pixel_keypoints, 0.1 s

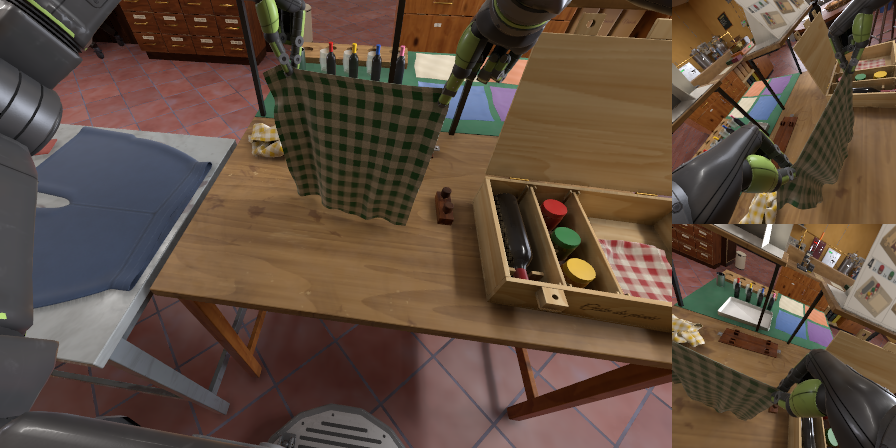R 164 -183 421, -19 57 80, 40 -70 59, 0, tips 21 41 125, 19 51 126, 7 45 63, -10 43 56, -22 42 51. L -77 -263 484, 9 72 69, -82 45 -37, 0, tips 19 -41 125, 18 -53 126, 6 -45 63, -10 -43 56, -22 -42 51. Base. Head 8 50. Camera 530, 0 -64 -77

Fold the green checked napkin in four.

R663175513t496519493i501482492m500500501r500500500l500500500 L436138511t498481493i501520492m500500501r500500500l501501500 B500500500 E500500
